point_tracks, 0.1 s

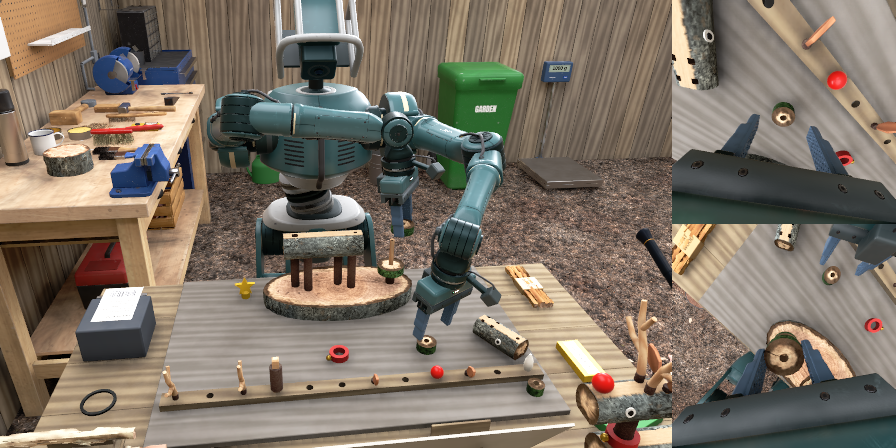R 143 4 1105, 12 91 40, -42 41 -81, 47. L 187 195 1003, -12 82 57, -80 26 -54, 66. Base. Camera 1556, 1 -89 -46
0: (398.2, 171.3, 1.057)
1: (406.9, 218.4, 1.133)
2: (397.1, 231.6, 1.078)
10: (446.8, 276.9, 0.935)
11: (416.0, 332.5, 0.980)
12: (447.3, 316.1, 1.027)
base: (0.000, 0.000, 0.000)

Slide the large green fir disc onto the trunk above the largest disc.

0: (400.3, 176.1, 1.066)
1: (408.4, 223.2, 1.139)
2: (400.5, 234.7, 1.092)
10: (446.7, 277.0, 0.935)
11: (415.9, 332.5, 0.980)
12: (447.2, 316.2, 1.027)
